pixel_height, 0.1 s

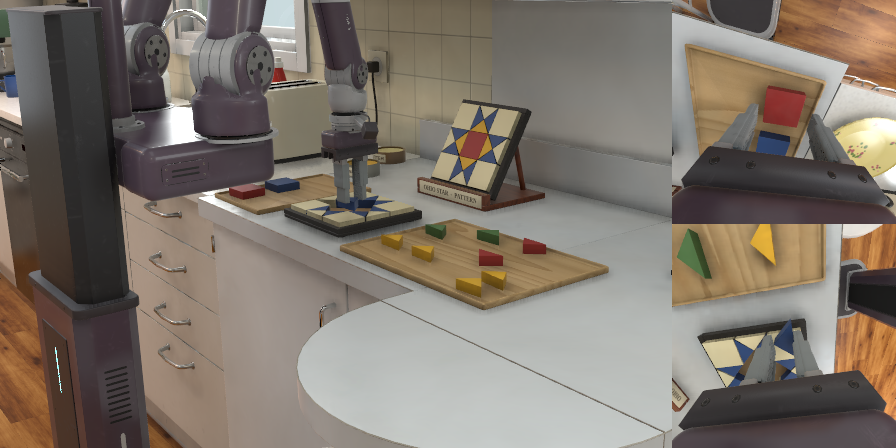R 14 419 1683, 1 100 -1, -82 0 -58, 27. L -215 441 2003, 1 100 0, -60 0 80, 70. Base. Camera 499, -1 27 96, 100 4 0

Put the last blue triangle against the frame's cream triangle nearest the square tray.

R340186079501501501497 L245171058500500500500 B500500500
